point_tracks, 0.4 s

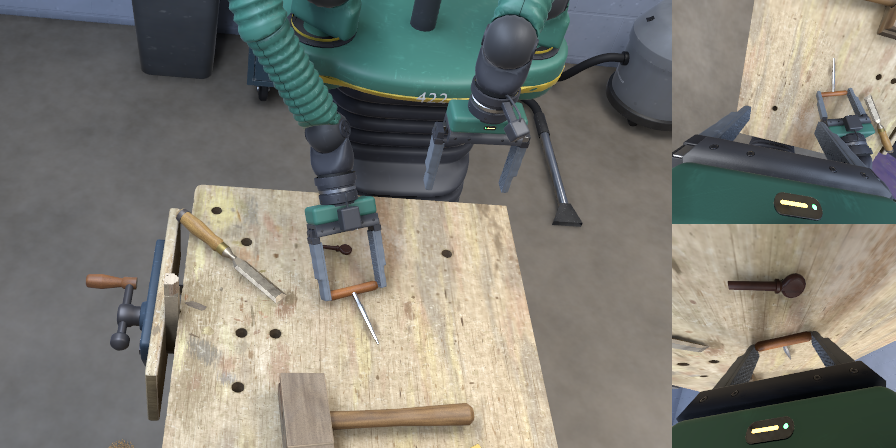R 29 104 1490, 16 98 13, 92 -20 34, 89. L 205 -67 1396, -12 68 72, -99 -3 -13, 110. Camera 1158, 12 -69 -72
0: (340.5, 215.0, 1.475)
1: (322.0, 292.7, 1.472)
2: (381.5, 278.2, 1.509)
10: (484.3, 121.2, 1.309)
11: (425.6, 178.5, 1.387)
12: (506.4, 181.6, 1.404)

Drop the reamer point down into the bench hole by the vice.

0: (340.5, 211.1, 1.465)
1: (326.2, 288.0, 1.466)
2: (377.3, 276.1, 1.496)
10: (484.4, 121.2, 1.309)
11: (425.6, 178.5, 1.387)
12: (506.4, 181.6, 1.404)
